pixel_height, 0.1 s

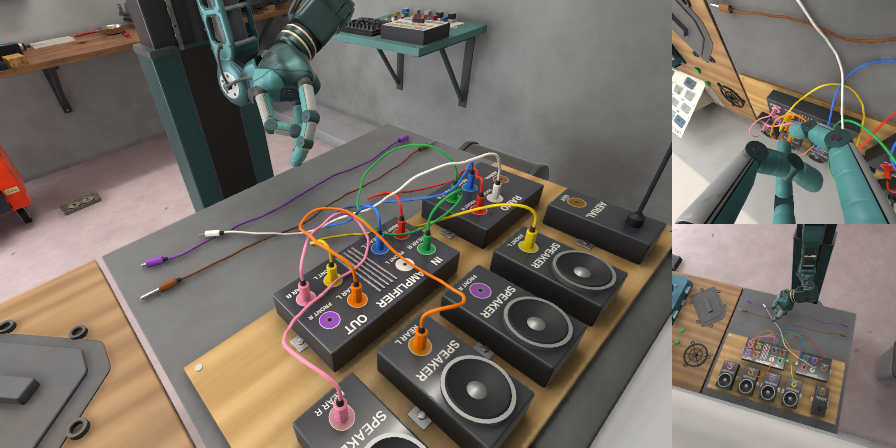R -86 263 511, 1 75 -66, 96 18 21, 24, tips 0 29 106, 14 8 152, -14 8 152. Base. Camera 436, -5 61 79, 100 8 0

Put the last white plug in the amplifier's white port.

R265160153513499526499t500500500i500500501m501500499 B500500500
